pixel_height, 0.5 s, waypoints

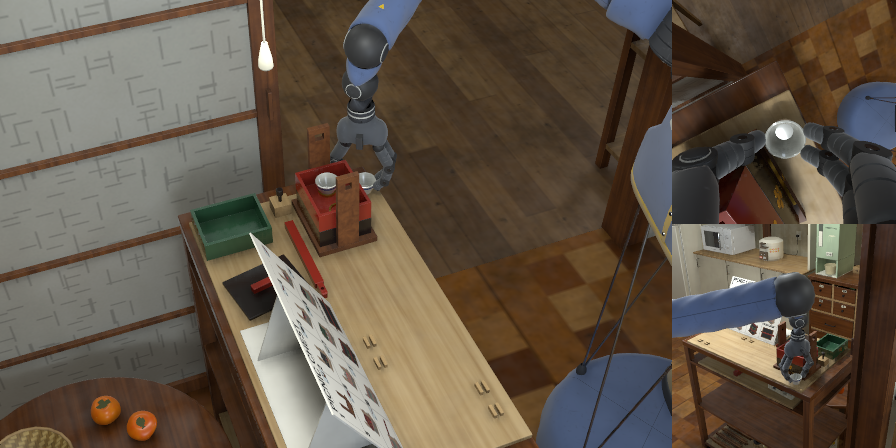R 49 1422 1602, 4 100 -1, 99 -4 -15, 44, tips 0 -34 176, 15 33 178, -15 32 178. Base. Camera 1478, -1 70 71, 100 1 0

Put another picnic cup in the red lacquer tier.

R368125200501483500485t500506498i500494499m500495499 B500500500
